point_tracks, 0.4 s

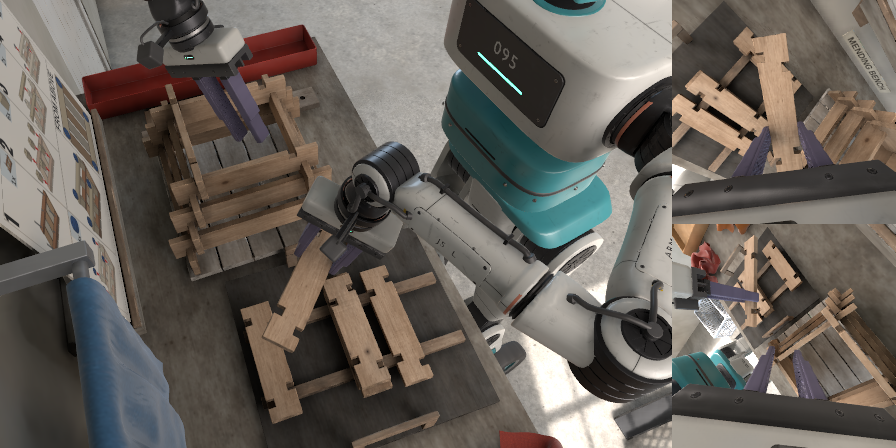R -136 -144 844, 34 65 67, -82 -13 55, 34. L -27 50 838, -32 41 85, -88 -47 -11, 49. Base. Camera 1709, 1 -54 -84
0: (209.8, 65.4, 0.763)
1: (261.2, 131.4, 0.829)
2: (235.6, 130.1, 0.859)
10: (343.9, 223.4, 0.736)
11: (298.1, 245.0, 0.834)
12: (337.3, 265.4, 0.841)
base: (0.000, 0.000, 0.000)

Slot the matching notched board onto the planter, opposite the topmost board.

0: (244.7, 63.6, 0.765)
1: (288.0, 139.8, 0.799)
2: (271.0, 136.6, 0.843)
10: (360.9, 204.9, 0.714)
11: (315.9, 203.2, 0.820)
12: (339.3, 233.8, 0.827)
